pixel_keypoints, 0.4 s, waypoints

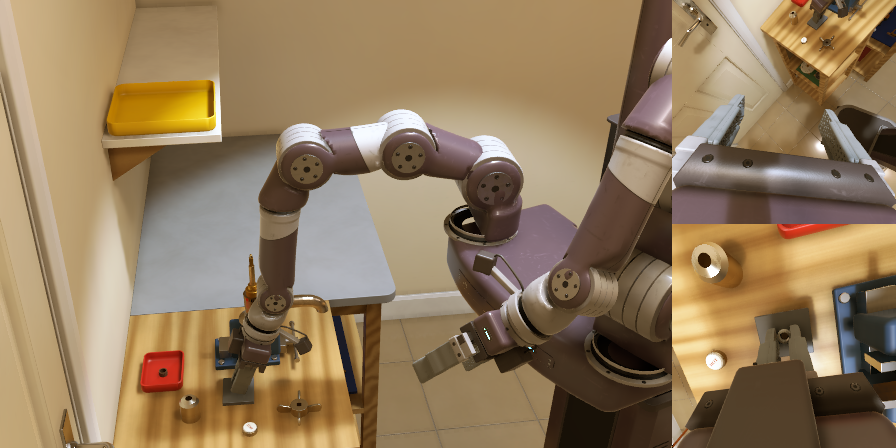R -185 305 1552, -34 82 46, -10 -52 85, 17. L 150 188 1082, -63 51 59, 68 -2 73, 94. Base. Camera 1871, 0 -86 -52

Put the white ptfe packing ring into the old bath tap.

R422657496404735498403720495 L678649500635698500585716500 B500500500
